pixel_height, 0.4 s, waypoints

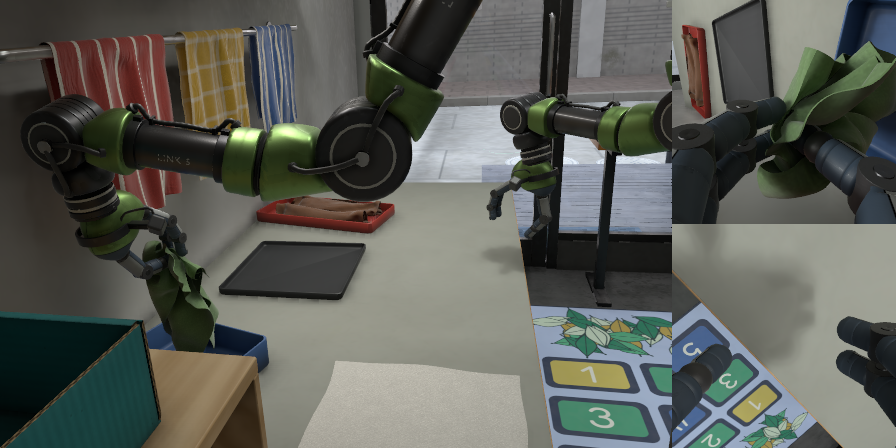R 353 435 1188, -28 93 25, -69 -37 62, 65, tips 0 -42 145, 12 41 147, -12 41 147. L -258 301 780, 36 65 67, -30 76 -57, 0, tips 0 8 146, 12 -7 148, -12 -7 147. Base. Camera 515, -2 33 94, 100 6 0

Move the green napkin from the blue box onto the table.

R512221080500500500501t500500500i500500500m500500500 L234202243515500493500t500488495i500511496m500510496 B500500500
